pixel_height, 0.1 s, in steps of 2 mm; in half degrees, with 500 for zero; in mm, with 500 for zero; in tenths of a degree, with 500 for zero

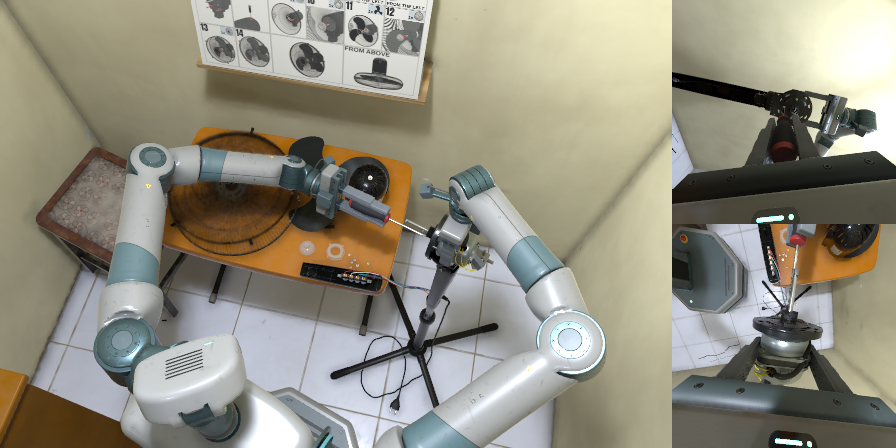R 231 1275 563, 2 100 -1, 51 0 86, 81. L 73 1306 654, 87 -2 -49, 16 -93 33, 30. Base. Camera 2259, -3 90 44, 100 3 0

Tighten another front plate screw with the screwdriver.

R453244492500500500490 L386216476490500504490 B500500500
